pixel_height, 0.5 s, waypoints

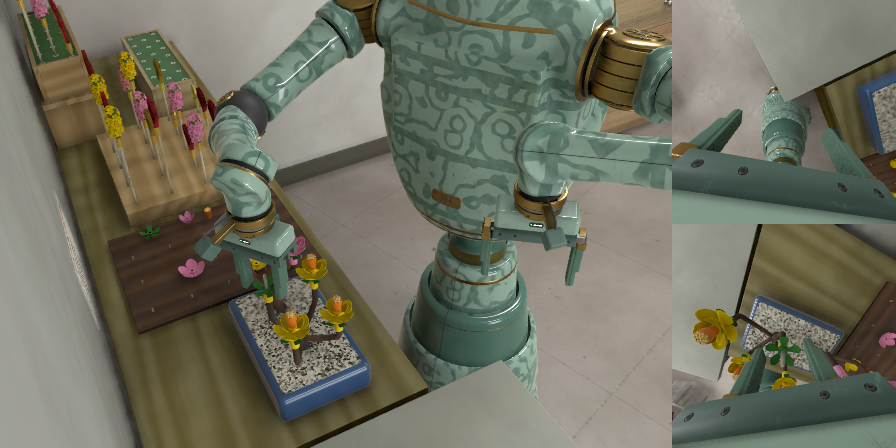R -152 712 736, 0 100 0, -88 0 47, 52. L 246 688 719, 0 100 0, -97 0 24, 110. Base. Camera 949, -4 63 78, 100 6 0

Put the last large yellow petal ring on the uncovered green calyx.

R261269266500502500508 L526269261 B500500500
